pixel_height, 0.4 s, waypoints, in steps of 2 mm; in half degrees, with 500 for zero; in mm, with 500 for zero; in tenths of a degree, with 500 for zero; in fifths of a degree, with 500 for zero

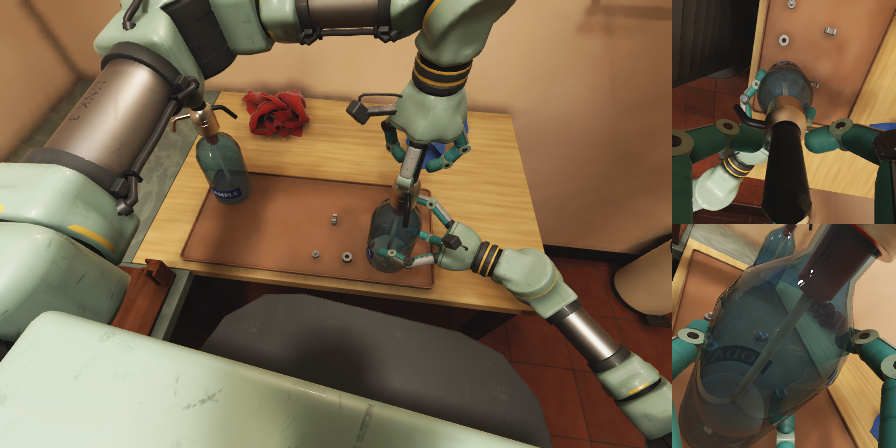R 131 544 348, -80 20 56, 57 -3 82, 106, tips 0 -72 145, 49 28 148, -47 29 147. L 116 368 333, 1 100 0, -58 1 81, 37, tips 0 27 132, 23 -13 133, -23 -14 133. Base. Head 14 57. Camera 1468, 0 84 54, 100 0 0

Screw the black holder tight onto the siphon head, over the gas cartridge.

R401225461499500501485t501543498i480473494m509474497 L412169550500379500501t500501500i500500500m500500500 B500500500
